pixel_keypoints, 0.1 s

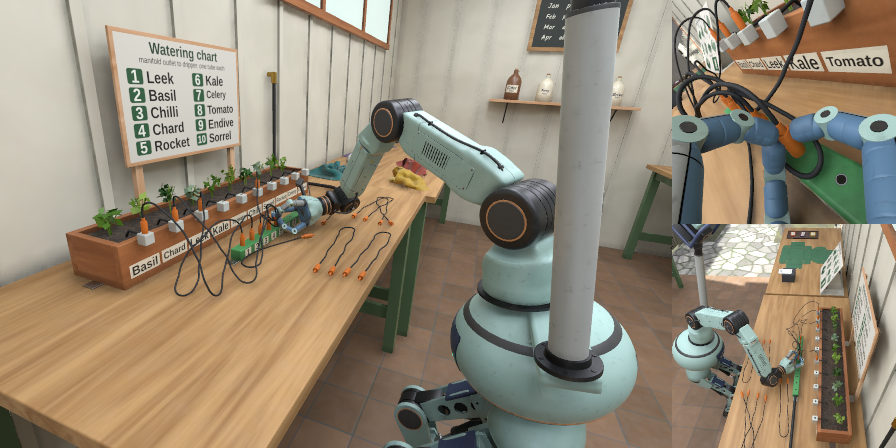R -179 -13 1066, -84 27 -48, -22 63 74, 9, tips 0 -13 131, 13 6 133, -9 -3 130. Base. Camera 418, 6 -94 -35

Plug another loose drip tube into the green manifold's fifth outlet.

R475475502440482498439497506t500494502i503503500m490510502 B500500500
